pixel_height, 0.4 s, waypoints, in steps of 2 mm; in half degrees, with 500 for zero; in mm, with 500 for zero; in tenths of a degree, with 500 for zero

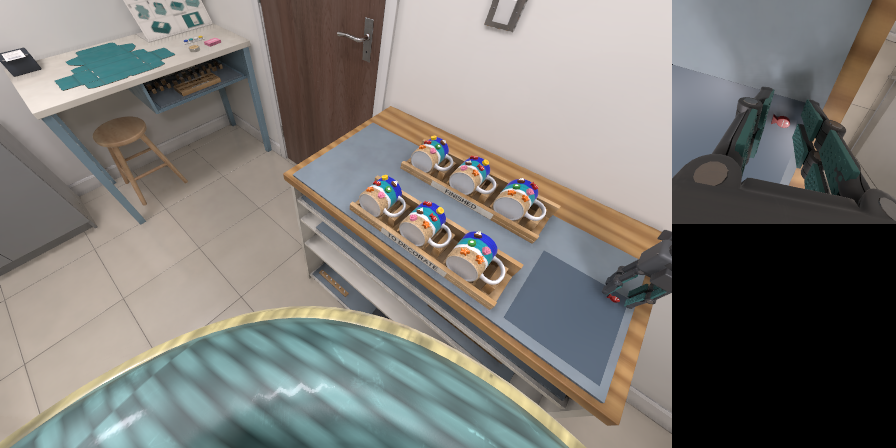R 663 596 262, 0 100 1, 72 0 -70, 34. Base. Camera 1436, 0 80 61, 100 0 0

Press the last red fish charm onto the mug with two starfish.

R618292413500500500467 B500500500
